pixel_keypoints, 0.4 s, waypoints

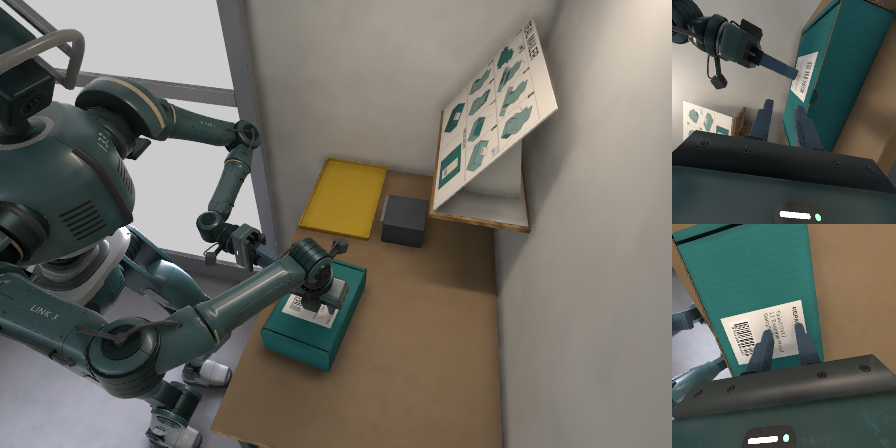R -27 175 867, 8 54 84, 93 26 -26, 30. L -125 98 916, 85 44 -29, -8 66 75, 30. Base. Camera 1637, 0 -70 -72

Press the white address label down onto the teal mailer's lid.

R460573511458604509479615509 L420479546459521546459501548 B500500500
